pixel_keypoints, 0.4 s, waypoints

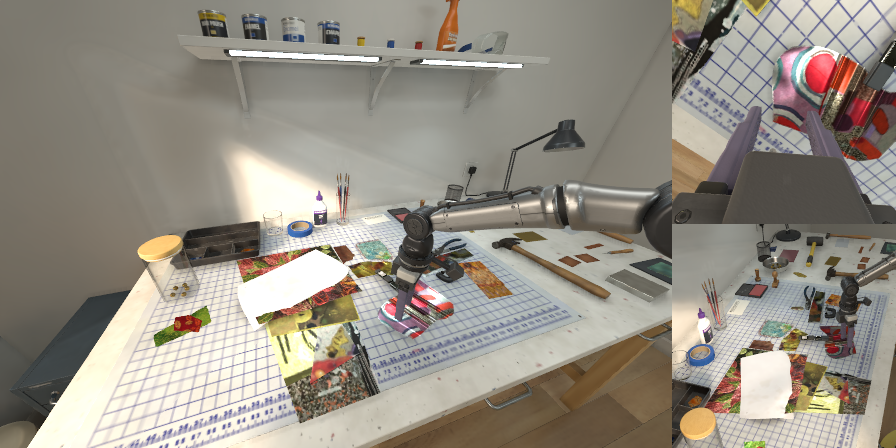R 166 206 552, -1 88 48, 59 -38 71, 46. Camera 530, 0 -87 -49

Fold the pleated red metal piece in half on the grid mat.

R566597571555661565564633563
